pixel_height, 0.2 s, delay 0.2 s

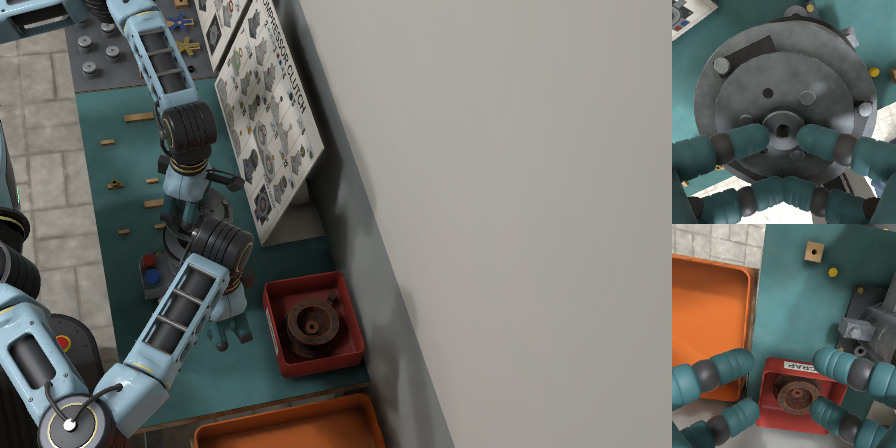R -9 1317 685, 0 100 0, -43 0 90, 32, tips 19 -24 109, 19 24 109, -19 24 110, -19 -24 109. L -74 1332 902, -1 100 0, -24 0 -97, 15, tips 19 15 108, 19 -16 109, -19 -5 107, -19 4 107. Base. Camera 1553, 11 82 55, 99 -13 0

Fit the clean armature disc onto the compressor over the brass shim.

R216321237500500500501t500500500i500500500m500500500r500499500 L188217211499500499486t500486490i500521479m500519481r500481481 B500500500
